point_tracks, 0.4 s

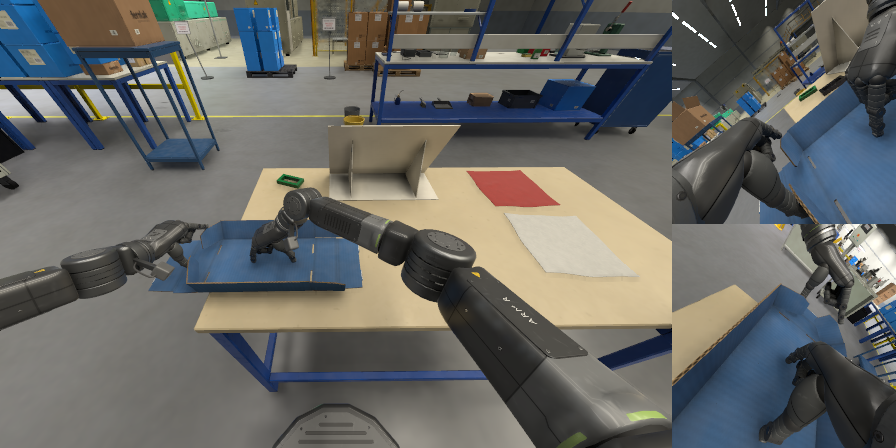R -183 101 641, -2 71 70, -100 0 -2, 70, tips 15 -13 122, 15 100 125, 6 44 74, -10 40 66, -21 39 59. L -377 56 610, 8 35 93, -15 93 -33, 71, tips 15 13 122, 15 -102 125, 6 -44 74, -10 -40 67, -21 -39 60. Base. Head 0 39. Camera 532, 0 -72 -69
0: (262.5, 229.4, 0.557)
1: (287.0, 258.4, 0.642)
2: (255.4, 258.4, 0.640)
3: (0.015, -0.013, 0.122)
4: (0.015, 0.100, 0.125)
5: (0.006, 0.044, 0.074)
6: (-0.010, 0.040, 0.066)
7: (-0.021, 0.039, 0.059)
10: (161.0, 229.6, 0.498)
11: (190.5, 260.1, 0.595)
12: (202.2, 228.0, 0.625)
13: (0.015, 0.013, 0.122)
14: (0.015, -0.102, 0.125)
15: (0.006, -0.044, 0.074)
16: (-0.010, -0.040, 0.067)
17: (-0.021, -0.039, 0.060)
base: (0.000, 0.000, 0.000)
head: (0.000, 0.682)

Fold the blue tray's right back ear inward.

0: (264.7, 235.2, 0.571)
1: (286.5, 263.0, 0.655)
2: (260.9, 263.2, 0.654)
3: (0.018, -0.008, 0.123)
4: (0.017, 0.091, 0.127)
6: (-0.010, 0.040, 0.067)
10: (179.9, 226.8, 0.496)
11: (206.4, 257.0, 0.594)
12: (215.8, 226.2, 0.623)
13: (0.015, 0.008, 0.123)
14: (0.015, -0.106, 0.123)
16: (-0.010, -0.040, 0.066)
17: (-0.021, -0.039, 0.059)
